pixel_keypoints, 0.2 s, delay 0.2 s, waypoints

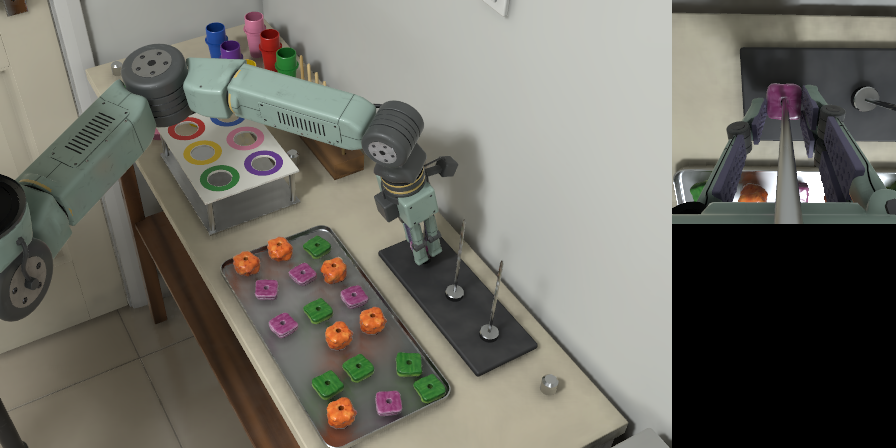R 131 27 1388, 22 61 76, 48 61 -62, 34. Base. Camera 1049, -1 -71 -70

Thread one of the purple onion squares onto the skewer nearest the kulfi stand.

R570459505573515504590545506 B500500500
